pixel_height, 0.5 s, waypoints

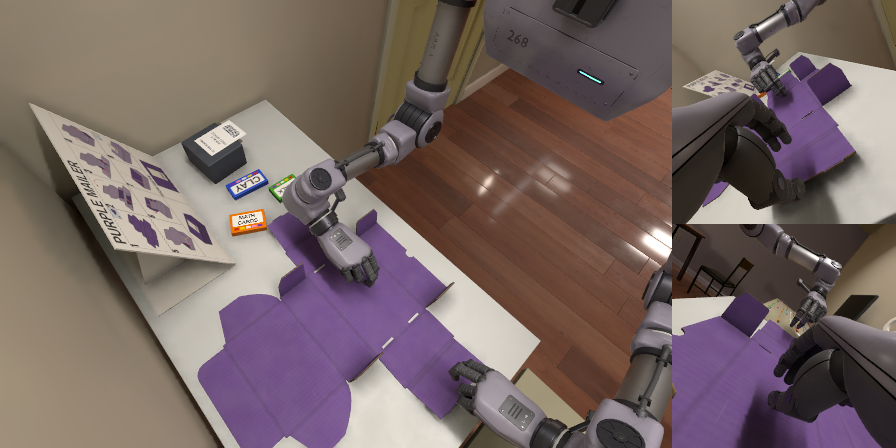R 93 707 303, 32 89 -33, 61 -46 -64, 16, tips 15 31 124, 22 63 125, 5 62 125, -11 40 66, -27 38 60. L 276 681 76, -20 95 23, 63 31 -71, 43, tips 15 -18 124, 23 -76 125, 5 -76 125, -11 -40 66, -27 -38 60. Base. Camera 746, 4 85 52, 100 -4 0

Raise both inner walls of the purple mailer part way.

R363279016504500504501t499500500i500500500m500500500r500500500l500500500 L464384046500500500499t500500500i500500500m500500500r500501500l500500500 B500500500
